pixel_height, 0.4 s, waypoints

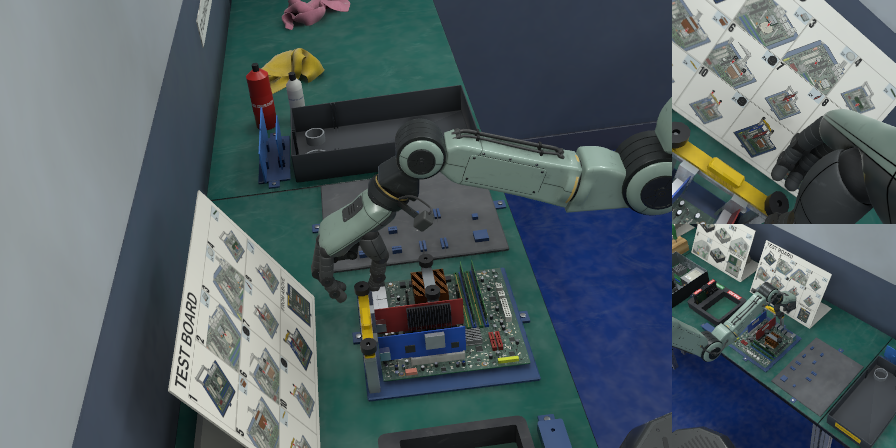R -80 884 986, 1 100 0, -100 1 -5, 34, tips 15 27 149, 31 80 150, 8 80 150, -13 48 79. Base. Camera 991, -8 61 79, 99 12 0

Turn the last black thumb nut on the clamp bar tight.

R367287107500500501496t504504500i500500500m499500500r500500500 B500500500
